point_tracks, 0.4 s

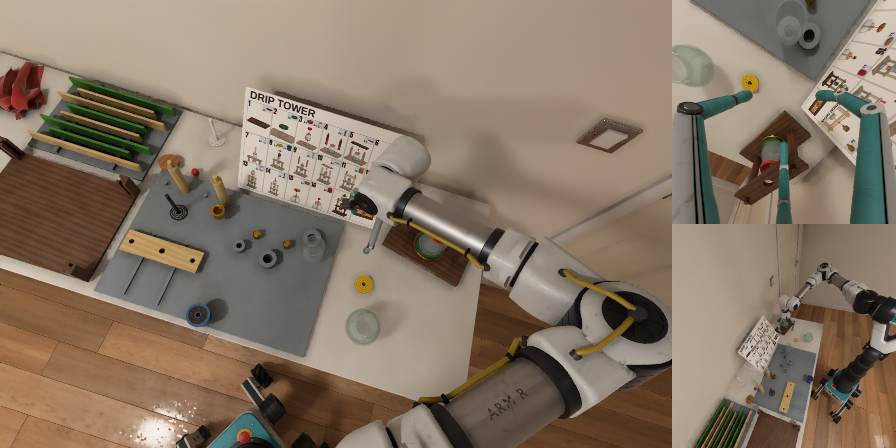R 88 8 895, -8 37 92, 26 -89 38, 108, tips 0 -60 199, 52 30 199, -52 30 199. Base. Camera 1001, 10 -37 -92
0: (381.0, 205.7, 0.785)
1: (365.2, 250.5, 0.871)
2: (376.9, 203.6, 0.920)
3: (0.000, -0.060, 0.199)
4: (0.052, 0.030, 0.199)
5: (-0.052, 0.030, 0.199)
base: (0.000, 0.000, 0.000)

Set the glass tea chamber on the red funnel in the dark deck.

0: (329.3, 219.6, 0.799)
1: (321.6, 263.0, 0.885)
2: (327.9, 214.5, 0.934)
3: (0.000, -0.061, 0.200)
